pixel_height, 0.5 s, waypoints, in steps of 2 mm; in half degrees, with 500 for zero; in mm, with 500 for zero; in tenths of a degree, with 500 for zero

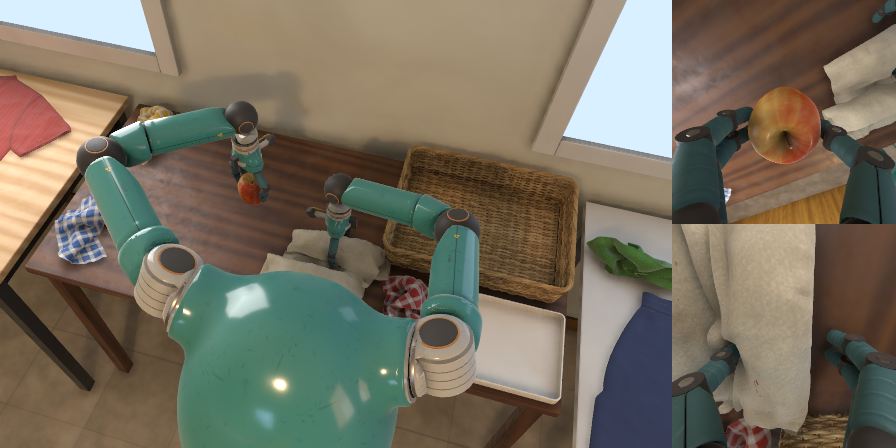R 24 1270 839, 0 100 0, 26 0 97, 94, tips 0 -56 145, 12 55 147, -12 55 147. L -192 1124 918, 0 100 0, 66 0 -75, 66, tips 0 43 145, 12 -40 147, -12 -39 146. Base. Camera 2050, 1 81 58, 100 -2 0

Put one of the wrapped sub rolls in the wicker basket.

R337245390500500500487t500507500i500493500m500495500 L251185463500500500485t500490499i500506500m500509499 B500500500
